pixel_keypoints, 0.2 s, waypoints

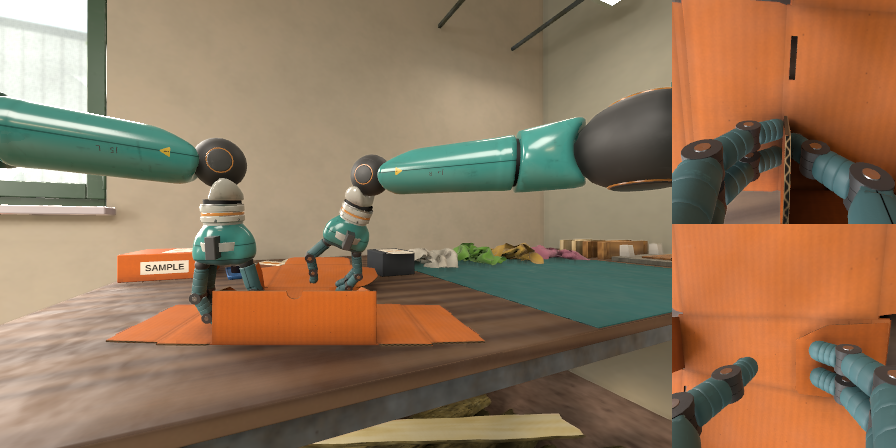R -17 120 476, -34 88 33, 94 32 12, 40, tips 0 -29 146, 12 27 147, -12 28 146. L -167 145 351, 1 100 9, 100 -1 0, 0, tips 0 8 143, 12 -6 145, -12 -6 144. Base. Head 0 0. Camera 162, 0 -100 0

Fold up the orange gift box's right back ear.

R518494475482563476512577478t500500500i500500500m500500501 L388539502400652496384653495t500489496i500510496m500508498 B500499500
